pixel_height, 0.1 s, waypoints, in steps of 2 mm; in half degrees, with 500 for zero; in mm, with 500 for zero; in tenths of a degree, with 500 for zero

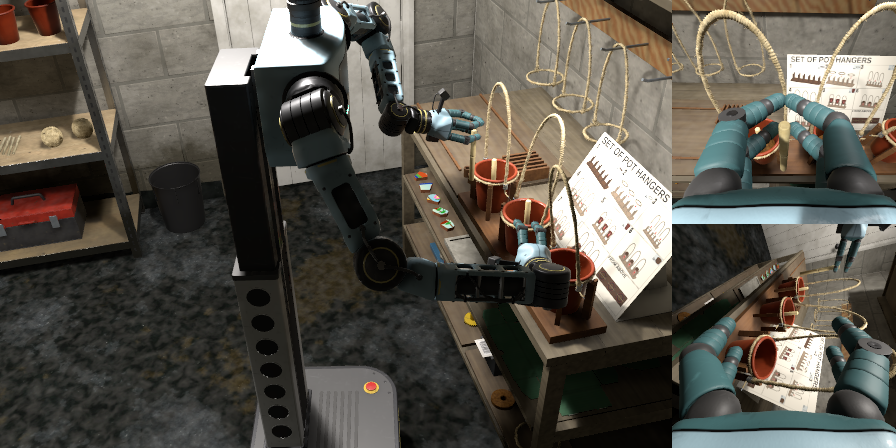R 325 919 1131, 0 38 92, 19 -91 38, 100, tips 19 -58 131, 19 58 131, -19 58 131, -19 -58 131. L 300 862 1569, 95 27 18, 19 -1 -98, 0, tips 18 8 130, 19 -6 130, -19 -11 131, -19 12 131. Base. Camera 1931, -4 59 81, 100 7 0

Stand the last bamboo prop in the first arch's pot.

R520251506500500500501t500500500i500500500m500499500r500501500 L485144534500501500500t500498499i500503499m500506498r500493497 B500500500
